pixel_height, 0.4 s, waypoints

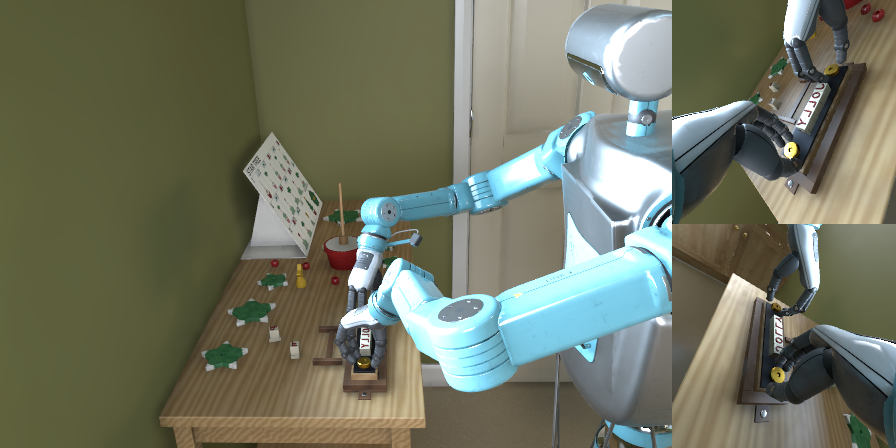R 22 677 1110, 1 100 0, -54 1 -84, 29, tips 15 25 125, 24 69 125, 6 69 126. L 9 676 948, 1 100 0, 83 0 -55, 29, tips 16 -25 124, 24 -69 126, 6 -69 125. Base. Camera 729, -3 38 92, 100 7 0

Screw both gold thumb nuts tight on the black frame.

R366314050499402500501t499500500i500500500m500500500 L363358050500402500501t500500500i500501500m500500500
